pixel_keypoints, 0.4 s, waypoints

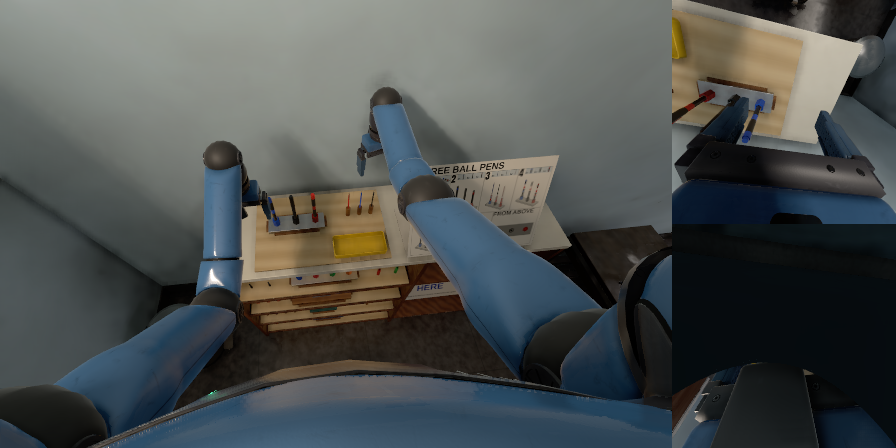R 125 -183 910, 0 53 85, 92 -34 21, 94. L -243 -24 813, 0 52 85, -99 11 -7, 94. Base. Camera 859, 0 -52 -85

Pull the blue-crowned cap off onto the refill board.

R542367496521420498553404498 L402444500394487500435481500 B500500499
